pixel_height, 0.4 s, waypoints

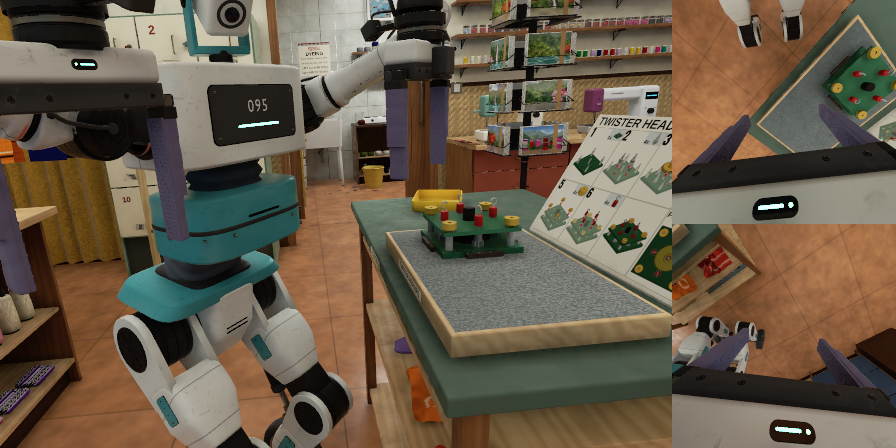R -208 115 361, 0 100 0, -57 0 -82, 128. L 121 98 644, 0 100 0, 57 0 82, 128. Base. Camera 333, -2 28 96, 100 6 0

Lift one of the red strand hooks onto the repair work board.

R107247219 L431166223500462500460 B500500500
